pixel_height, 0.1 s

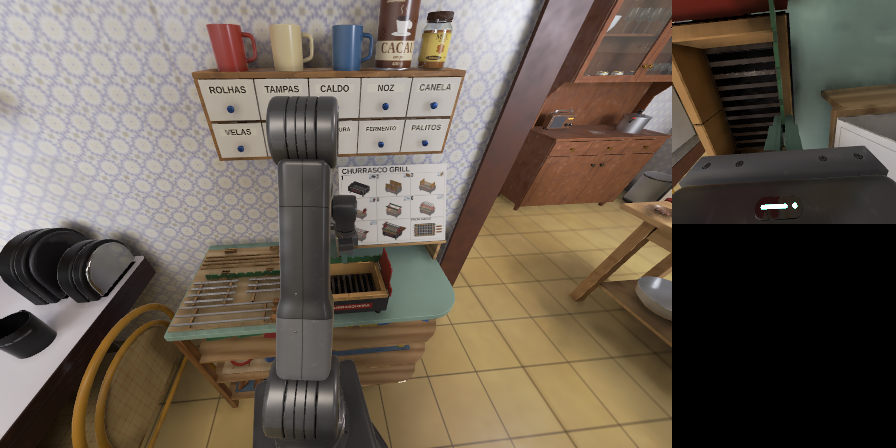R 29 610 585, 0 100 0, -8 0 100, 4. Base. Camera 749, 0 61 79, 100 0 0

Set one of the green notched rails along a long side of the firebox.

R343258136500500500496 B500500500
